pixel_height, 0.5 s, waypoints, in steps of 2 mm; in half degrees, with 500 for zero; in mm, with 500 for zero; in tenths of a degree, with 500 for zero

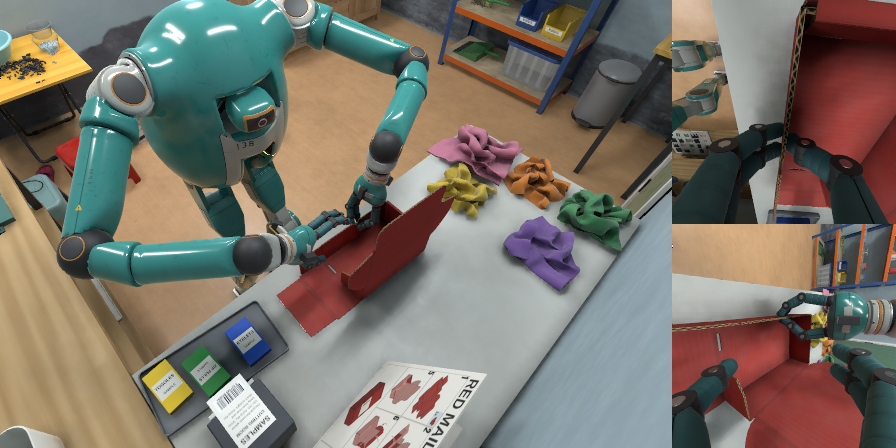R 1 714 505, 60 57 56, 40 -82 41, 98, tips 0 -58 145, 12 58 147, -12 57 147. L 75 799 617, -20 96 -19, 68 0 -73, 0, tips 0 7 145, 12 -6 146, -12 -8 146. Base. Camera 1633, 1 79 61, 100 -2 0

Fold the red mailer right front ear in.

R309233443501499501501t500500500i500500499m500501500 L358223416500500500500t500481490i500514494m500516492 B500500500
